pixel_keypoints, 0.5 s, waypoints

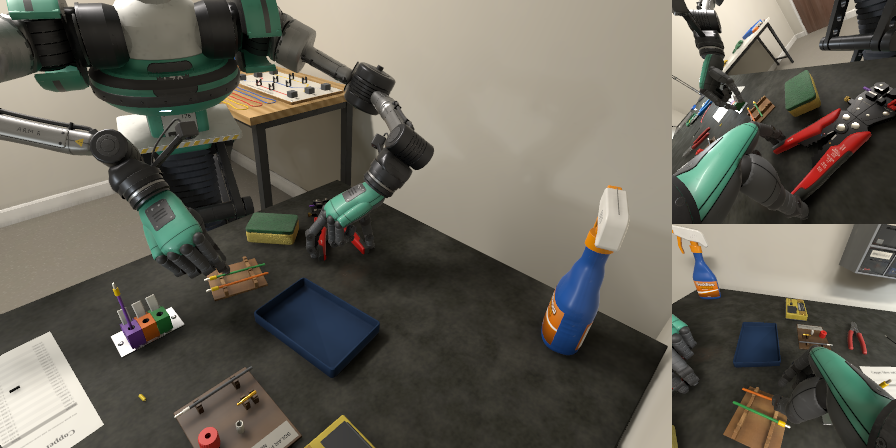R -182 61 626, 42 63 65, 43 49 -76, 5, tips 15 32 124, 16 61 126, 6 43 75, -10 40 66, -21 39 60. L 12 41 747, -2 85 52, 98 -10 20, 94, tips 15 8 124, 23 -102 125, 6 -101 125, -10 -40 66, -21 -39 59. Base. Camera 457, 0 -84 -54

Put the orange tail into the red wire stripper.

R350516554395574549400590545t500500500i500501500m500500500r500500500l500500500 L507446500t500500500i500500500m500500500l499500500 B500500500
